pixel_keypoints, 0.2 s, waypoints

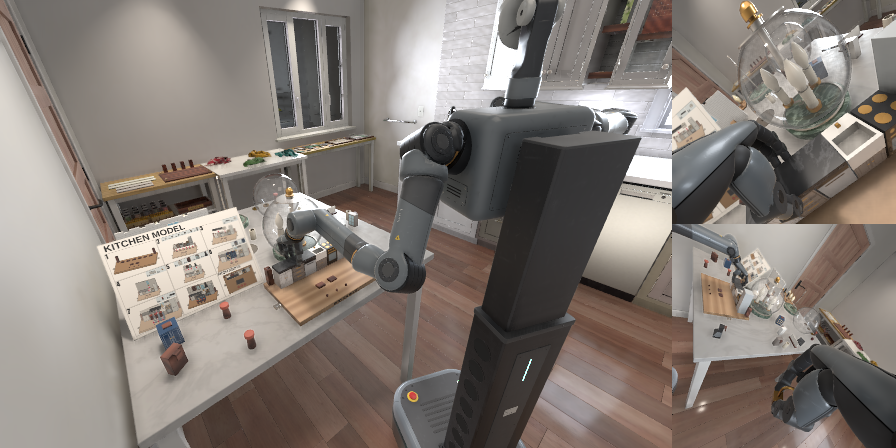R 563 -290 1217, 5 89 46, -98 -4 18, 1, tips 17 34 123, 25 59 124, 6 45 64, -14 43 56. L -155 124 1020, 3 88 47, 63 35 -70, 46, tips 15 -10 123, 26 -73 125, 6 -73 124, -14 -43 56. Base. Camera 1524, -5 -89 -45

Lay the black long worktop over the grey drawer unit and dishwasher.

R632357500629399501626399499t502507498i499494498m500500500r500500500 L453508502461555507453547497t502478497i499510499m500510497r500500500 B500500500
